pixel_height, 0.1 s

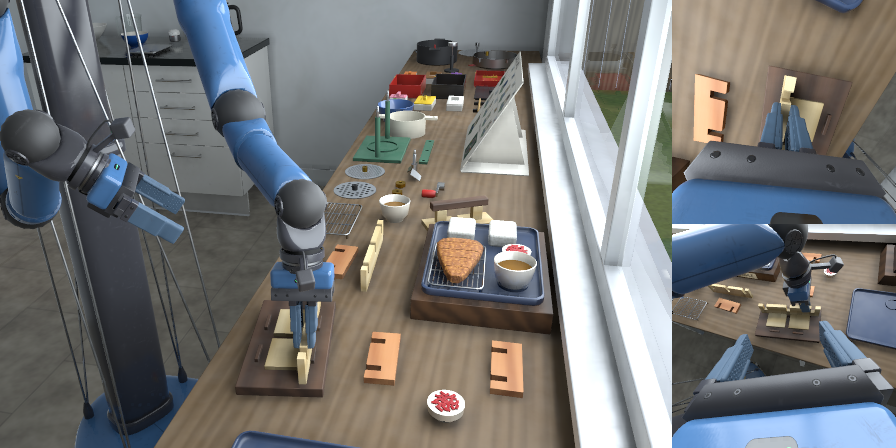R -261 405 864, 75 64 15, 20 0 -98, 94. L -70 612 831, -2 98 -19, -100 0 8, 11. Base. Camera 682, -1 44 90, 100 3 0

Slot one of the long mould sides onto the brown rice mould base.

R172216277 L304338069500500500524 B500500500
